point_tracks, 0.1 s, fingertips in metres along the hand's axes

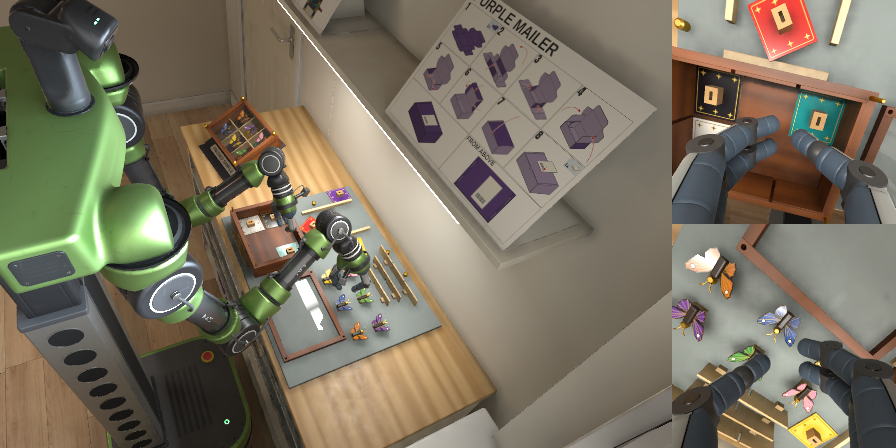R 34 176 1285, -11 66 74, -93 -33 14, 24, tips 0 -21 145, 12 20 147, -12 20 147. L -157 2 1401, -7 56 83, 52 73 -44, 11, tips 0 15 146, 12 -13 147, -12 -13 147. Base. Camera 1982, 11 -65 -75
0: (352.8, 259.4, 1.196)
1: (354.1, 287.2, 1.282)
2: (339.6, 281.9, 1.289)
3 thumb: (0.000, -0.021, 0.145)
4 index: (0.012, 0.020, 0.147)
5 middle: (-0.012, 0.020, 0.147)
10: (283.6, 200.5, 1.302)
11: (286.8, 227.2, 1.394)
12: (282.1, 220.0, 1.408)
13 thumb: (0.000, 0.015, 0.146)
14 index: (0.012, -0.013, 0.147)
15 middle: (-0.012, -0.013, 0.147)
base: (0.000, 0.000, 0.000)

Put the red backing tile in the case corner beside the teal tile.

0: (353.0, 259.5, 1.196)
1: (354.1, 287.2, 1.282)
2: (339.6, 281.9, 1.289)
4 index: (0.012, 0.020, 0.146)
5 middle: (-0.012, 0.020, 0.146)
10: (296.6, 196.6, 1.329)
11: (299.4, 224.7, 1.418)
12: (290.1, 214.4, 1.436)
13 thumb: (0.000, 0.023, 0.145)
14 index: (0.012, -0.023, 0.146)
15 middle: (-0.012, -0.022, 0.146)
